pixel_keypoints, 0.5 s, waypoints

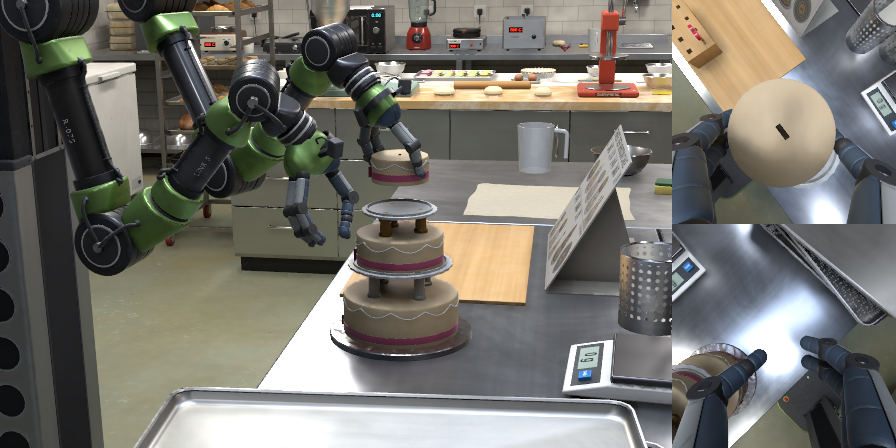R -10 11 1521, 23 97 -2, -79 18 -58, 36, tips 0 -27 145, 12 26 147, -12 26 146. L 109 -103 1776, 35 81 47, 59 20 -79, 93, tips 0 53 146, 12 -57 147, -12 -56 147. Base. Camera 656, -2 -97 -26

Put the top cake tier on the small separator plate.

R474393500508505501476516499t500500500i500500500m500500500 L536351475579449478542435473t500484500i500514501m500515501 B500500500
